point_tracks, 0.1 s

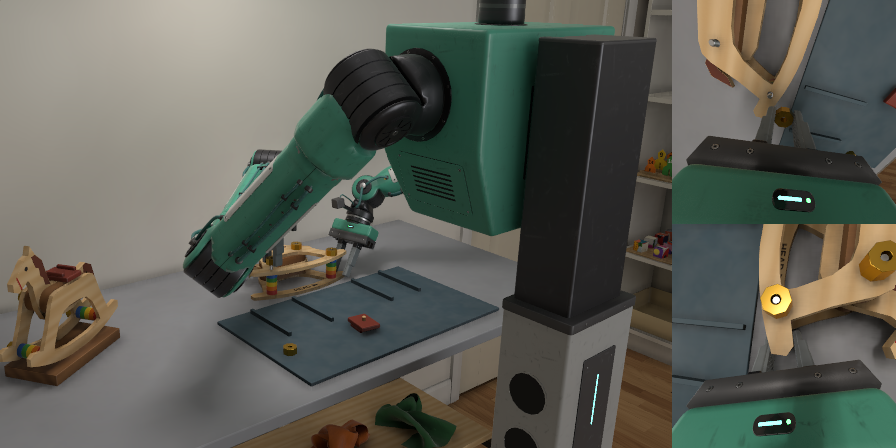R 12 113 1791, -34 93 -17, -82 -20 55, 27. L -141 76 1612, -1 95 30, 71 22 -67, 25. Base. Camera 673, 2 -95 -31
0: (355.9, 223.7, 1.812)
1: (347.6, 271.1, 1.778)
2: (331.9, 266.7, 1.804)
10: (270.6, 205.4, 1.576)
11: (278.1, 260.2, 1.597)
12: (264.8, 255.0, 1.627)
base: (0.000, 0.000, 0.000)

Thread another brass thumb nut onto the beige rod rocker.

0: (355.9, 223.6, 1.811)
1: (347.5, 271.0, 1.778)
2: (331.9, 266.6, 1.804)
10: (265.5, 198.1, 1.636)
11: (271.7, 250.1, 1.663)
12: (260.7, 246.6, 1.684)
